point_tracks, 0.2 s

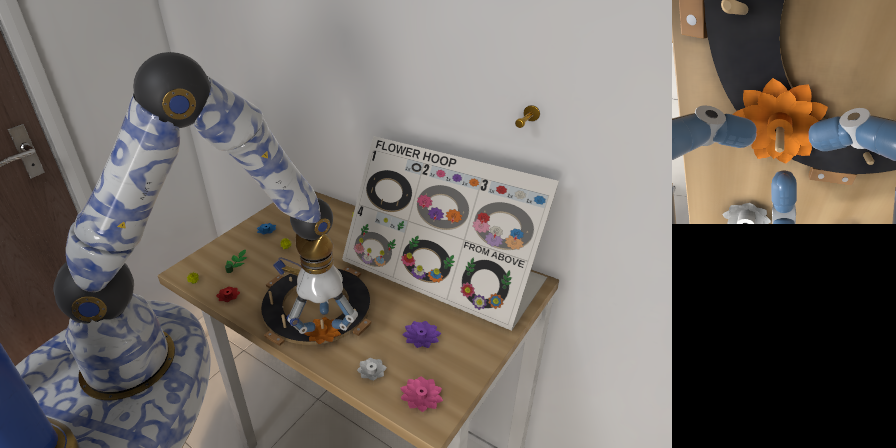R -23 198 1050, 8 83 55, 86 -34 38, 39, tips 0 -29 132, 23 13 130, -23 14 130. Base. Camera 777, -8 -83 -56
0: (317.9, 276.0, 0.984)
1: (310.6, 328.5, 1.039)
2: (336.3, 316.5, 1.061)
3: (0.000, -0.029, 0.132)
4: (0.023, 0.013, 0.130)
5: (-0.023, 0.014, 0.130)
base: (0.000, 0.000, 0.000)

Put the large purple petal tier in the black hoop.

0: (330.9, 265.8, 0.966)
1: (323.0, 319.7, 1.021)
2: (348.3, 308.0, 1.043)
3: (0.000, -0.031, 0.133)
4: (0.027, 0.015, 0.133)
5: (-0.027, 0.016, 0.133)
